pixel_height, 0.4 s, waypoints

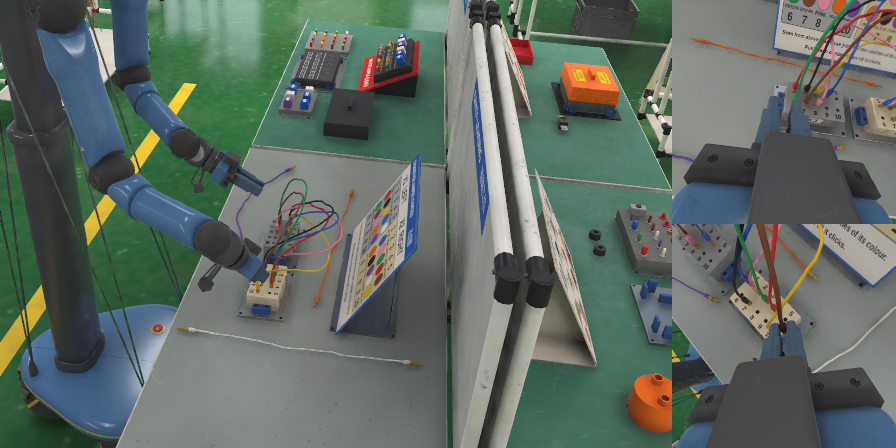R -109 1059 1342, 38 77 51, 75 6 -65, 8. L -147 1053 1703, 86 49 -10, -11 0 -99, 16. Base. Camera 1189, 3 56 83, 100 -6 0

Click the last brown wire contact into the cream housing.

R265280094511502481492 L257187135 B500500500
